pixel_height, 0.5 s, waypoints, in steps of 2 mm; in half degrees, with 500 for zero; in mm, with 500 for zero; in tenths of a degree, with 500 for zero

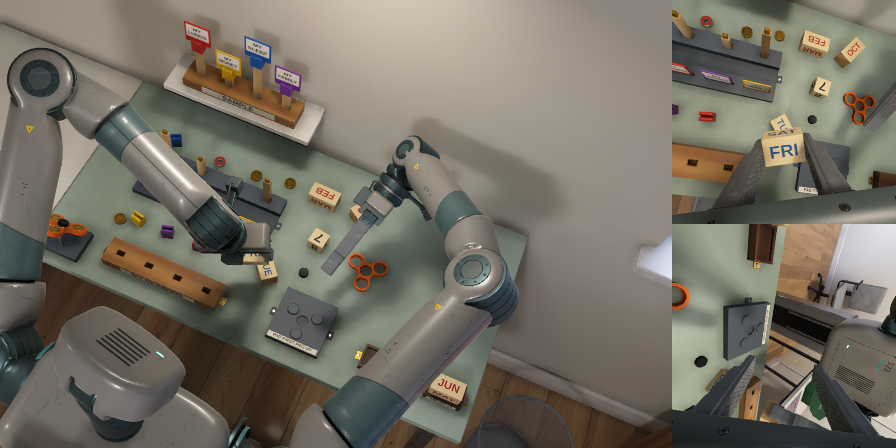R 114 1327 608, -57 52 -63, -17 -83 -52, 80. L -38 1344 631, 24 94 24, 97 -23 -7, 51. Base. Camera 2269, 8 88 46, 100 -9 0

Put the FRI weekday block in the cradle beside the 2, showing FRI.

R305246475470514492500 L283269467508519501490 B500500500
